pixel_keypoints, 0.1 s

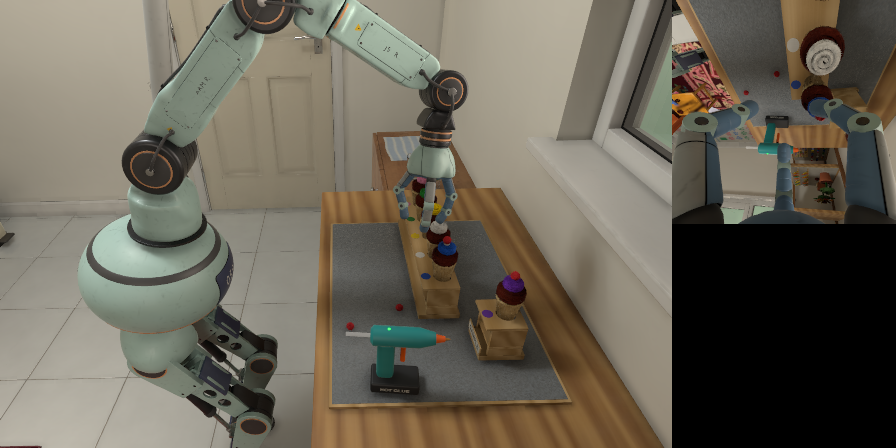R 178 -12 916, -8 94 34, 80 26 -54, 67, tips 0 -41 146, 36 20 147, -36 21 147. Base. Camera 1487, -3 -83 -56

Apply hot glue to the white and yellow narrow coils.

R586408501552491469597505488t500500500i500500500m500500500 B500500500
